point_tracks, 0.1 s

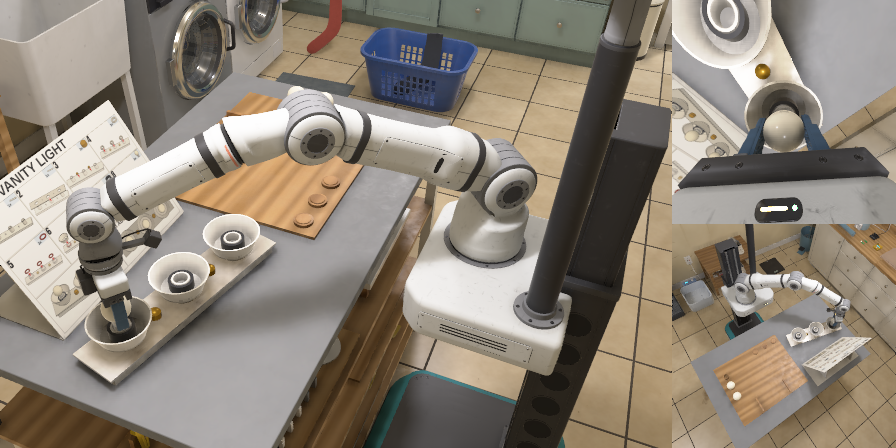R -390 157 1217, -2 76 64, 51 56 -65, 49. Base. Camera 1015, 2 -77 -64
0: (102.6, 262.3, 1.140)
1: (110.2, 299.1, 1.240)
2: (122.1, 324.0, 1.195)
base: (0.000, 0.000, 0.000)

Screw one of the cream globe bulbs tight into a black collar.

0: (102.6, 262.8, 1.141)
1: (109.0, 297.0, 1.245)
2: (123.5, 327.3, 1.191)
